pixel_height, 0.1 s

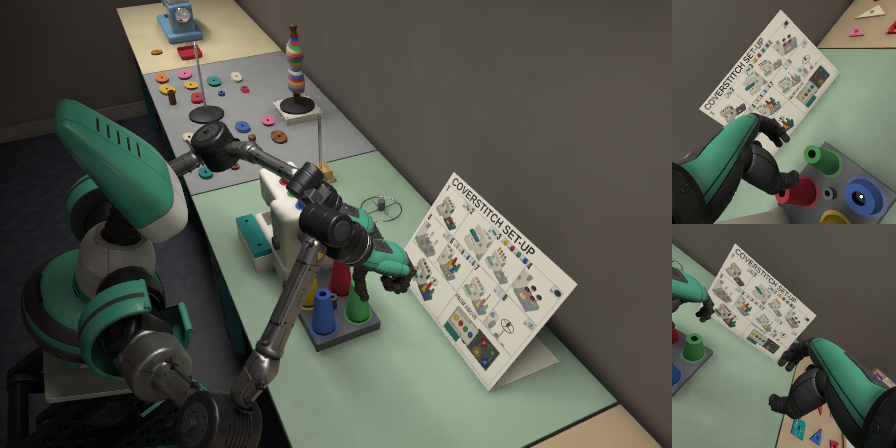R 74 685 658, 1 100 1, 91 -1 41, 45, tips 15 17 124, 24 77 126, 6 77 125, -10 41 66, -21 40 59. L 42 813 884, 0 100 1, -100 0 -7, 45, tips 15 -17 124, 24 -77 125, 6 -77 125, -10 -40 66, -22 -39 60. Base. Camera 1008, 0 63 77, 100 0 0

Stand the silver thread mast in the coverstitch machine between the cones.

R379289323500500500500t500500500i500500500m500500500r500500500l500500500 L352231229500493497501t500500500i500500500m500500500r500500500l501500500 B500500500
